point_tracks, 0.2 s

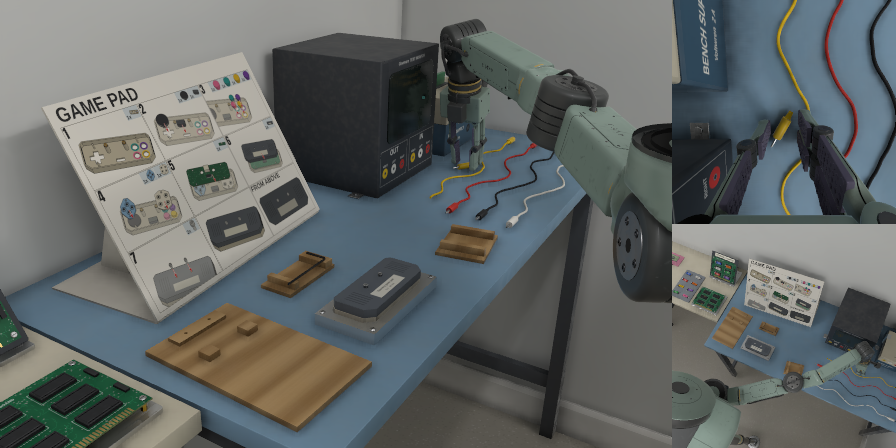R 265 -138 1440, 12 81 57, 83 23 -51, 32. Base. Camera 487, 0 -91 -41
0: (464.0, 101.8, 1.372)
1: (453.1, 153.0, 1.454)
2: (476.8, 157.7, 1.427)
base: (0.000, 0.000, 0.000)

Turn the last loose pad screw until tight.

0: (463.8, 103.5, 1.374)
1: (453.0, 154.5, 1.455)
2: (476.6, 159.3, 1.429)
